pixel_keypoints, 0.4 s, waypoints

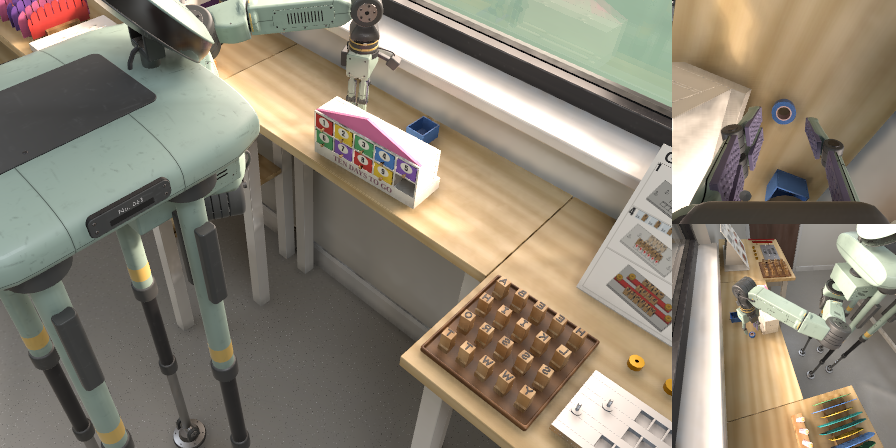R 57 -284 1538, -2 70 71, 32 -67 67, 49. Base. Camera 1862, 2 -70 -71

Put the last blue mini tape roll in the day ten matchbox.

R525272517519348517526326514 B500500500
